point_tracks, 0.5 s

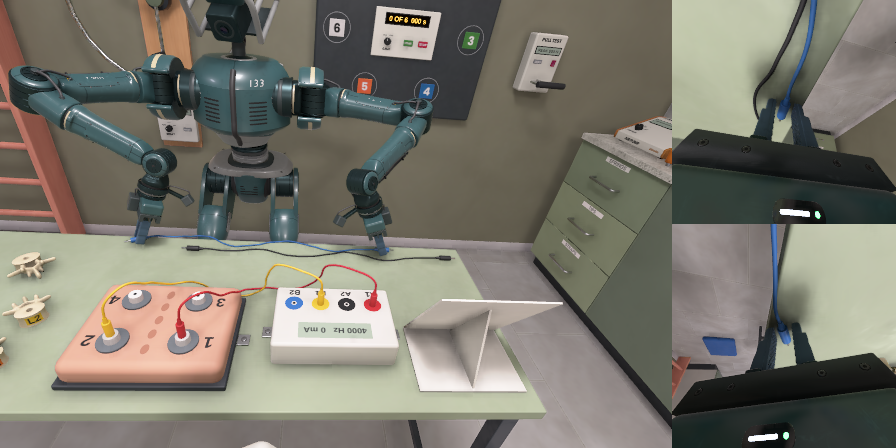R -506 31 896, -41 85 33, 49 51 -71, 23. L 124 64 947, 29 79 54, -6 -55 84, 23. Base. Camera 564, 9 -84 -53
0: (150.2, 194.3, 0.857)
1: (138.4, 230.7, 0.912)
2: (139.9, 239.6, 0.881)
10: (370.0, 210.8, 0.883)
11: (379.2, 241.7, 0.965)
12: (381.8, 251.3, 0.929)
base: (0.000, 0.000, 0.000)

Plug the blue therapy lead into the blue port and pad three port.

0: (150.3, 195.5, 0.858)
1: (139.1, 234.0, 0.905)
2: (139.8, 238.2, 0.891)
10: (370.1, 211.9, 0.884)
11: (379.7, 245.1, 0.957)
12: (380.9, 249.6, 0.941)
